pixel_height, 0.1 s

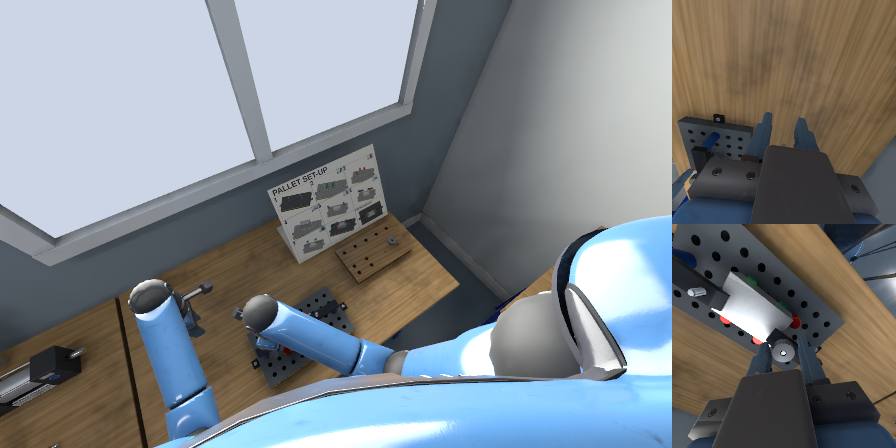R -155 795 172, 0 100 0, -13 0 -99, 39. L -390 780 199, 0 100 -1, -55 1 84, 34. Base. Camera 901, 0 82 58, 100 0 0

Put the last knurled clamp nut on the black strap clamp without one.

R279336110500500500500 L195325120 B500500500
